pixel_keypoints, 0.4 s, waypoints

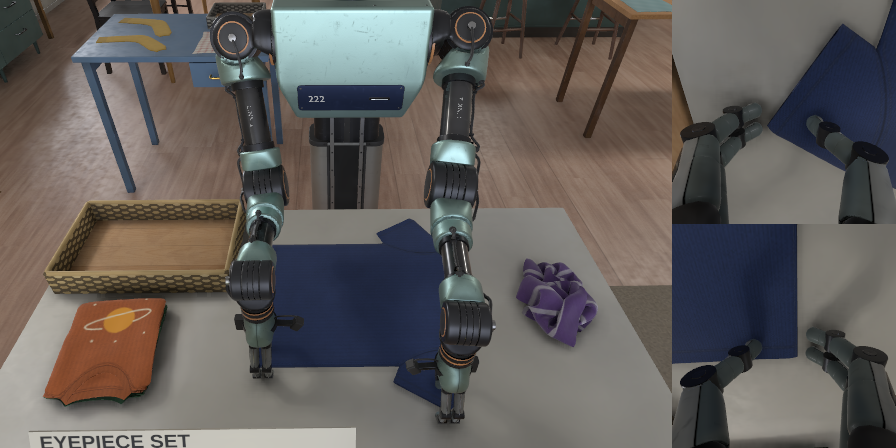R -144 273 985, 0 75 66, 1 66 -75, 47, tips 0 -33 145, 12 31 146, -12 31 146. L 204 333 917, 0 75 66, -1 -66 75, 47, tips 0 33 145, 12 -31 147, -12 -31 146. Base. Camera 872, 0 -75 -66

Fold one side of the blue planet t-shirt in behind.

R423643504431679500429713509t500508500i500493500m500493500 L614705506602739499607776512t500489500i500511500m500510500 B500500500
